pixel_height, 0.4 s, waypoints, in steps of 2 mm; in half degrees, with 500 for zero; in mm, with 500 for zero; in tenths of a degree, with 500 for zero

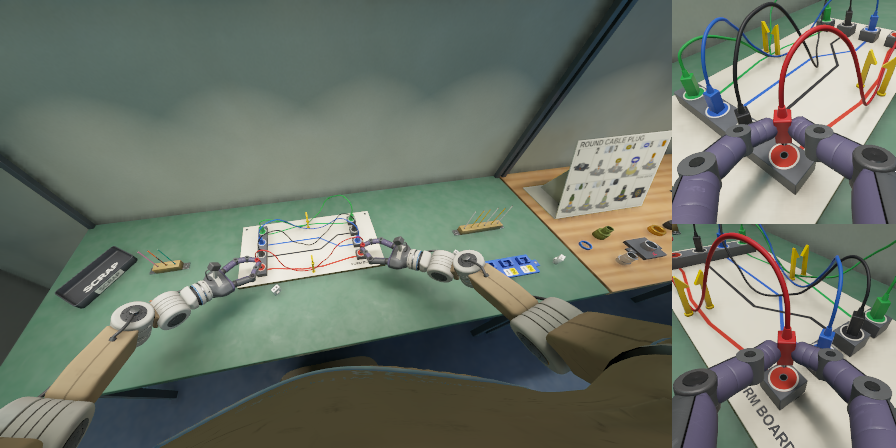R 97 628 401, -82 34 47, 49 -1 87, 6, tips 0 -10 146, 0 13 146. L -254 627 344, 61 34 72, 77 -1 -64, 6, tips 0 11 145, 0 -12 146. Base. Camera 1487, 0 78 62, 100 0 0

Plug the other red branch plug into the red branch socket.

R364249421500500500494t500523487i500463477 L255265422500500500494t500477487i500535478 B500500500
